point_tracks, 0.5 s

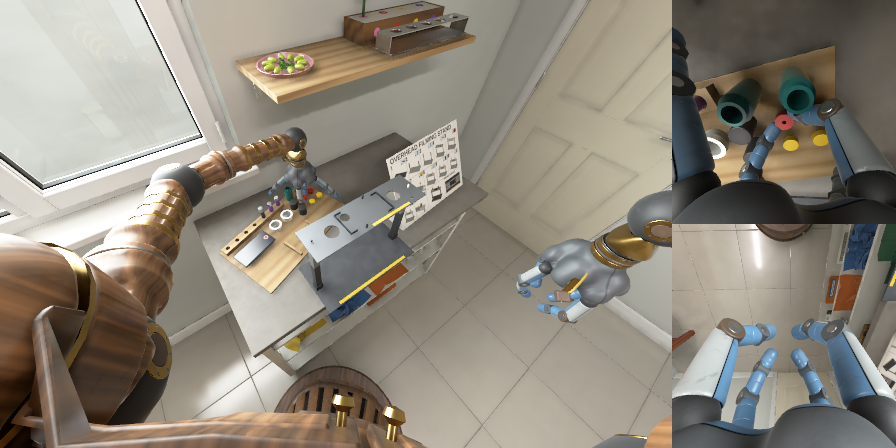R 481 165 574, 0 61 79, 19 -78 60, 38, tips 0 -29 179, 28 0 179, 0 29 178, -28 0 179. L -143 -121 1078, 0 61 79, 7 -79 61, 20, tips 0 20 178, 143 0 160, -1 -20 178, -143 0 160. Base. Camera 804, 0 -61 -79
0: (580.7, 269.7, 0.479)
1: (544.1, 305.3, 0.556)
2: (536.3, 281.8, 0.591)
3: (0.000, -0.029, 0.179)
4: (0.028, 0.000, 0.179)
5: (0.000, 0.029, 0.178)
6: (-0.028, 0.000, 0.179)
10: (299.5, 174.4, 0.983)
11: (303.3, 192.2, 1.090)
12: (301.9, 198.8, 1.065)
13: (0.000, 0.020, 0.178)
14: (0.143, 0.000, 0.160)
15: (-0.001, -0.020, 0.178)
16: (-0.143, 0.000, 0.160)
base: (0.000, 0.000, 0.000)

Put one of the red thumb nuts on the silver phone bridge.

0: (580.7, 269.6, 0.479)
1: (544.1, 305.3, 0.556)
2: (536.4, 281.7, 0.591)
4: (0.029, 0.000, 0.178)
5: (0.000, 0.028, 0.178)
6: (-0.028, 0.000, 0.178)
10: (298.9, 170.6, 0.967)
11: (302.6, 190.1, 1.070)
12: (301.7, 194.4, 1.054)
13: (0.000, 0.016, 0.176)
14: (0.128, 0.000, 0.171)
15: (0.001, -0.014, 0.175)
16: (-0.128, 0.000, 0.171)
